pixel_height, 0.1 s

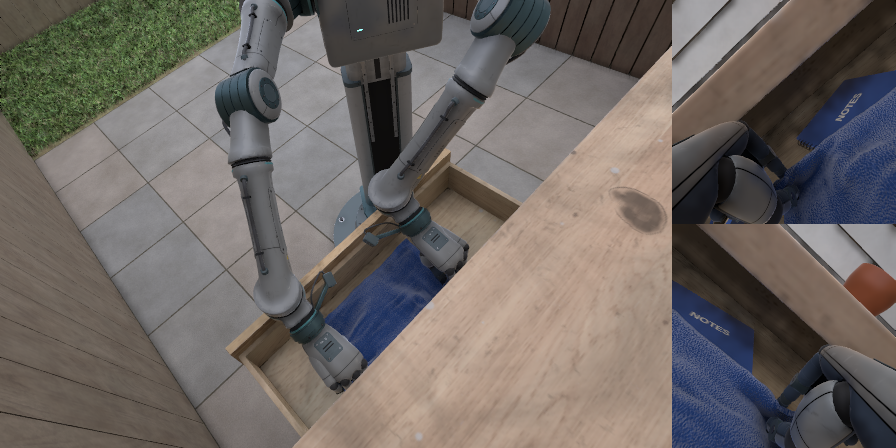R -88 772 180, 18 96 -21, 66 -28 -70, 0, tips 15 35 121, 18 54 121, 7 33 74, -8 29 67, -17 31 59. L 95 771 354, 19 96 -20, -66 27 70, 0, tips 16 -43 121, 17 -63 122, 6 -33 73, -8 -29 67, -17 -31 59. Camera 799, -14 82 56, 99 17 0

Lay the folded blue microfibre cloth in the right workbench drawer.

R360376028500500500527t500479500i497529502m500502509r499502510l499501511 L447282028500500500528t498531501i498482500m500498511r500498510l500500507
